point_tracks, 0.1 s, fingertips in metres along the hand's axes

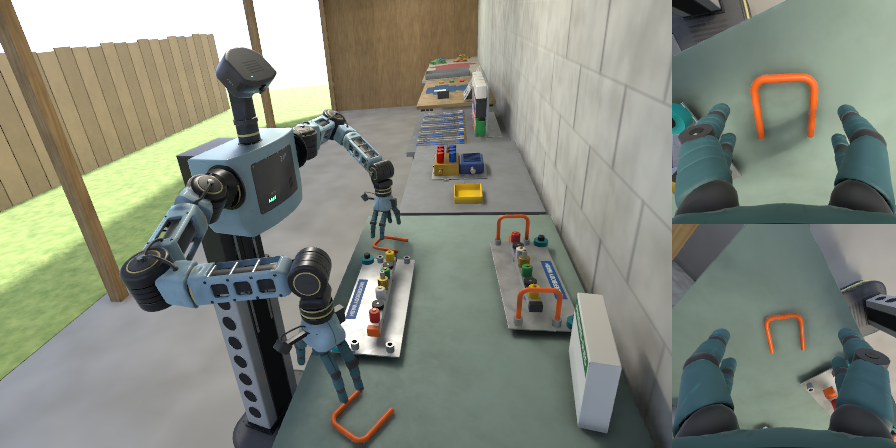R -14 278 796, 13 89 43, -63 -26 73, 112, tips 18 -65 131, 19 65 131, -19 65 131, -19 -65 131. L 184 14 1549, 12 90 43, 57 -42 71, 112, tips 18 64 131, 19 -65 131, -19 -65 131, -19 65 131. Base. Camera 1607, -12 -90 -43
0: (318.1, 319.6, 0.745)
1: (350.3, 389.2, 0.748)
2: (307.2, 353.1, 0.845)
3 thumb: (0.018, -0.065, 0.131)
4 index: (0.019, 0.065, 0.131)
5 middle: (-0.019, 0.065, 0.131)
6 ring: (-0.019, -0.065, 0.131)
10: (382.7, 196.8, 1.498)
11: (393.6, 219.6, 1.596)
12: (376.2, 234.7, 1.503)
13 thumb: (0.018, 0.064, 0.131)
14 index: (0.019, -0.065, 0.131)
15 middle: (-0.019, -0.065, 0.131)
16 ring: (-0.019, 0.065, 0.131)
base: (0.000, 0.000, 0.000)

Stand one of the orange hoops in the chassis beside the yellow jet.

0: (318.7, 319.9, 0.744)
1: (350.8, 389.6, 0.748)
2: (307.7, 353.4, 0.844)
3 thumb: (0.019, -0.064, 0.131)
4 index: (0.019, 0.064, 0.131)
10: (381.8, 199.4, 1.507)
11: (392.1, 221.8, 1.606)
12: (376.1, 237.2, 1.510)
13 thumb: (0.018, 0.065, 0.131)
